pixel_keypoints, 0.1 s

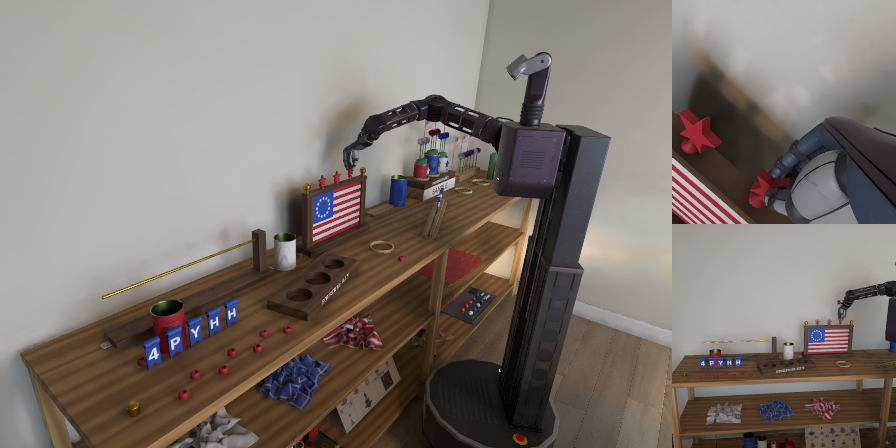R 56 -224 1696, -5 94 34, -81 -24 53, 6, tips 13 29 104, 18 47 106, 3 47 105, -11 47 102, -24 44 92. Base. Camera 701, 3 -93 -37

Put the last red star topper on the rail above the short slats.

R515370500515416502511415498t500504499i499496498m500498499r500499500l500501500 B500500500
